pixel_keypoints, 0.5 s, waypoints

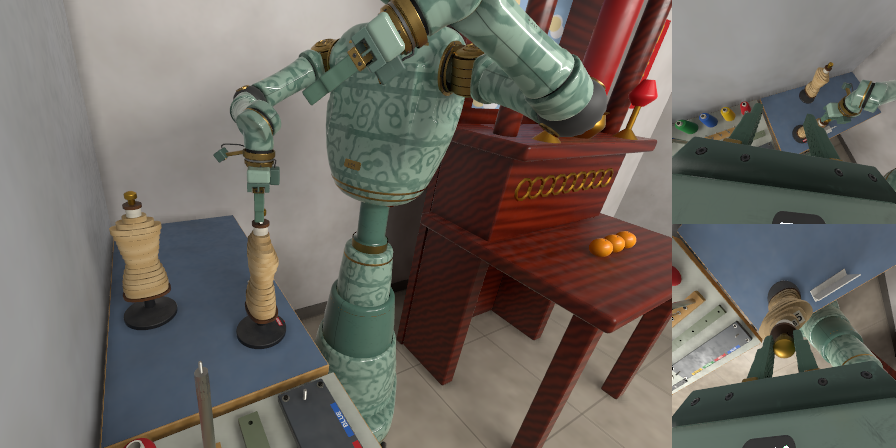R -181 -24 803, -9 91 41, -17 -42 89, 27. L -26 -182 469, -81 50 29, 7 -42 91, 58. Base. Camera 1485, 8 -91 -42

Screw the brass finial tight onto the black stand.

R424412503422488519426483489 L555215501483299501477303501 B500500500
